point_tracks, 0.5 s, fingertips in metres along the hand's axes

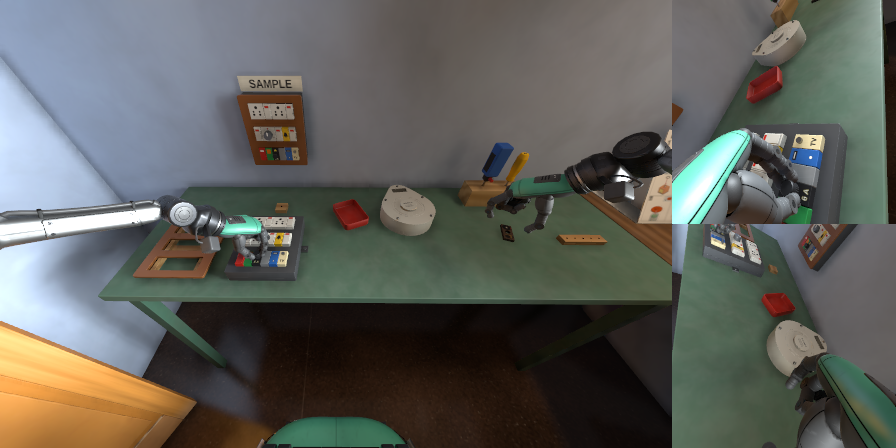R 416 -5 540, 1 74 68, -77 -42 48, 43, tips 15 7 119, 15 86 119, 6 44 74, -10 40 66, -22 39 59. L -212 76 596, 0 73 69, -75 46 -48, 9, tips 16 -33 124, 25 -57 126, 6 -58 125, -10 -43 56, -22 -42 51. Base. Head 0 38. Camera 539, 0 -72 -69
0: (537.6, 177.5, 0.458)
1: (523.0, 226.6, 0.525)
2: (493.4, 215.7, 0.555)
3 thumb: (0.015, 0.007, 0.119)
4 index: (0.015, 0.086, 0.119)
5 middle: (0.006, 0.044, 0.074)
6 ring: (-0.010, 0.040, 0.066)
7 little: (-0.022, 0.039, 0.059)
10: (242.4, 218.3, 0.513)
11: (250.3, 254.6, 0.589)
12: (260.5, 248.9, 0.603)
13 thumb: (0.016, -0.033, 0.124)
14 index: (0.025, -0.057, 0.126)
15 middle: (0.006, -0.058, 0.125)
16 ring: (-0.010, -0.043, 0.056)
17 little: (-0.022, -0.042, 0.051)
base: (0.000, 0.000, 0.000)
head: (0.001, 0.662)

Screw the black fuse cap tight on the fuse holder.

0: (537.5, 177.5, 0.459)
1: (522.8, 226.6, 0.525)
2: (493.4, 215.7, 0.555)
10: (243.2, 218.1, 0.513)
11: (252.5, 251.1, 0.597)
12: (259.7, 252.0, 0.594)
13 thumb: (0.016, -0.047, 0.120)
14 index: (0.023, -0.050, 0.123)
15 middle: (0.006, -0.052, 0.122)
16 ring: (-0.011, -0.043, 0.056)
17 little: (-0.021, -0.041, 0.051)
